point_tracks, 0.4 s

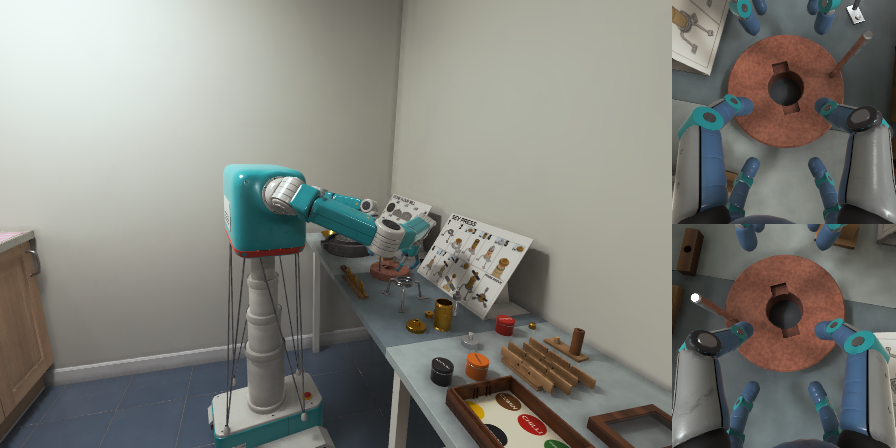R 266 154 1321, -26 71 65, 89 44 -13, 79, tips 0 -46 123, 46 0 123, 0 46 123, -46 0 123. L 205 119 1444, 23 94 -27, -35 -18 -92, 80, tips 0 46 123, 46 0 123, 0 -47 123, -46 0 123. Base. Camera 532, 2 -97 -23
0: (412.0, 240.7, 1.244)
1: (388.8, 255.0, 1.328)
2: (410.9, 266.0, 1.315)
3: (0.000, -0.046, 0.123)
4: (0.046, 0.000, 0.123)
5: (0.000, 0.046, 0.123)
6: (-0.046, 0.000, 0.123)
10: (373.8, 224.5, 1.477)
11: (378.2, 248.4, 1.398)
12: (383.1, 250.7, 1.490)
13: (0.000, 0.046, 0.123)
14: (0.046, 0.000, 0.123)
15: (0.000, -0.047, 0.123)
16: (-0.046, 0.000, 0.123)
base: (0.000, 0.000, 0.000)

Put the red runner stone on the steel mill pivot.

0: (411.8, 243.6, 1.248)
1: (388.6, 257.8, 1.332)
2: (410.9, 268.8, 1.320)
4: (0.047, 0.000, 0.123)
5: (0.000, 0.047, 0.123)
6: (-0.047, 0.000, 0.123)
10: (373.4, 227.5, 1.478)
11: (377.7, 251.5, 1.400)
12: (382.7, 253.6, 1.492)
14: (0.047, 0.000, 0.123)
